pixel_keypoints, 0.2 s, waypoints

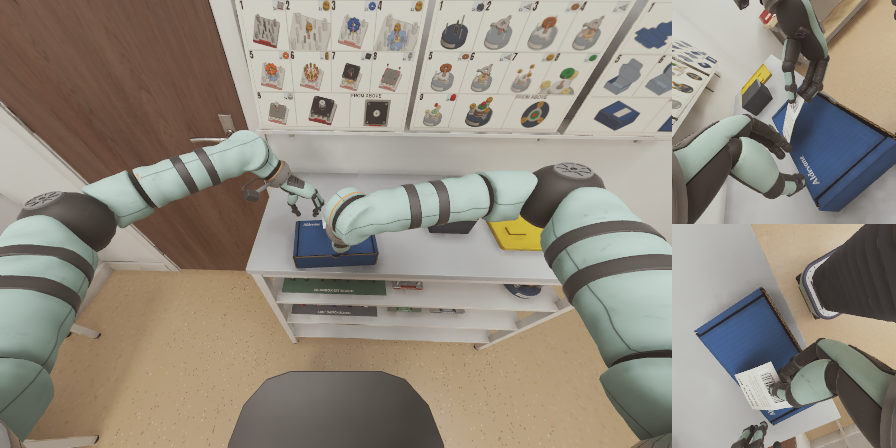R -3 11 552, -25 -37 89, 3 92 39, 0, tips 14 36 104, 17 44 105, 4 42 104. L -78 -30 593, 1 64 77, -100 5 -3, 30, tips 13 -18 104, 17 -61 105, 4 -61 105. Base. Head 0 45. Camera 548, 0 -65 -76

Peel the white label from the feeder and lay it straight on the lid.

R514537505498500508498511506t501517492i500489495m500493496 L466428501460483501482481502t500500500i500500500m500500500 B500500500
